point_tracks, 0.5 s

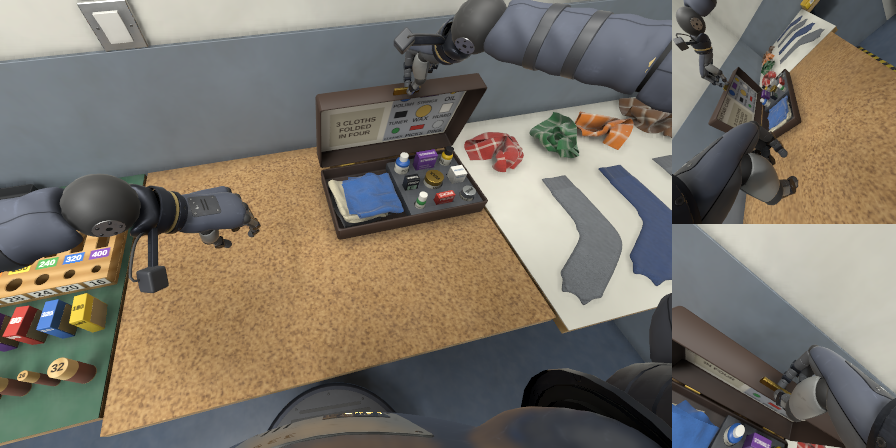R 160 -298 641, -4 41 91, -21 -90 39, 0, tips 15 39 122, 16 55 124, 7 45 62, -10 42 56, -22 42 51. L -177 25 538, -3 40 92, -89 41 -20, 18, tips 15 -24 124, 15 -70 125, 6 -44 74, -10 -40 66, -22 -39 59. Base. Head -8 55. Camera 627, 0 -57 -82
0: (426.7, 30.6, 0.531)
1: (410.1, 89.3, 0.637)
2: (407.3, 82.7, 0.645)
3: (0.015, 0.039, 0.122)
4: (0.016, 0.055, 0.124)
5: (0.007, 0.045, 0.062)
6: (-0.010, 0.042, 0.056)
7: (-0.022, 0.042, 0.051)
10: (215.2, 207.4, 0.428)
11: (228.0, 241.1, 0.535)
12: (248.0, 232.2, 0.542)
13: (0.015, -0.024, 0.124)
14: (0.015, -0.070, 0.125)
15: (0.006, -0.044, 0.074)
16: (-0.010, -0.040, 0.066)
17: (-0.022, -0.039, 0.059)
base: (0.000, 0.000, 0.000)
head: (-0.140, 0.958)

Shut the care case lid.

0: (438.2, 55.7, 0.510)
1: (416.1, 104.6, 0.624)
2: (413.6, 96.5, 0.628)
3: (0.017, 0.052, 0.118)
4: (0.019, 0.041, 0.119)
5: (0.007, 0.045, 0.063)
10: (214.8, 207.4, 0.428)
11: (227.6, 241.1, 0.534)
12: (247.8, 232.1, 0.542)
14: (0.015, -0.069, 0.125)
17: (-0.021, -0.039, 0.059)
head: (-0.143, 0.957)
